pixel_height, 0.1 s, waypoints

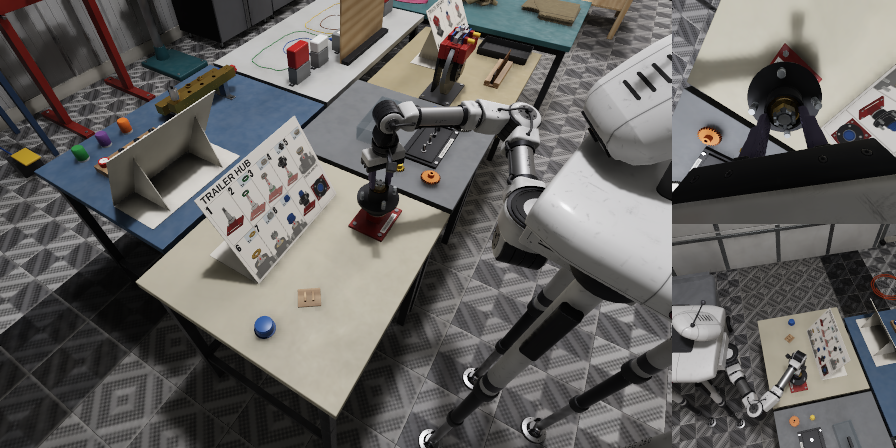R 126 777 807, 0 100 0, -93 0 -36, 41. Base. Camera 944, 0 77 64, 100 0 0

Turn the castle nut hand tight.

R379181166500405499500 B500500500
